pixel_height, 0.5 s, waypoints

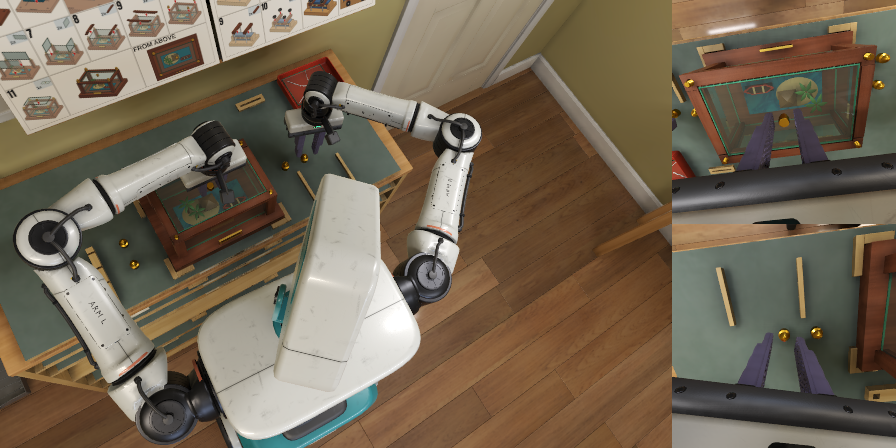R 122 1162 646, 0 100 0, -96 0 -29, 33. L -100 1069 482, -8 99 12, -85 0 -53, 30. Base. Camera 1237, 16 92 35, 99 -17 0

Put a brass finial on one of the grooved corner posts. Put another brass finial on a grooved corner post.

R306149075 L209181190 B500500500
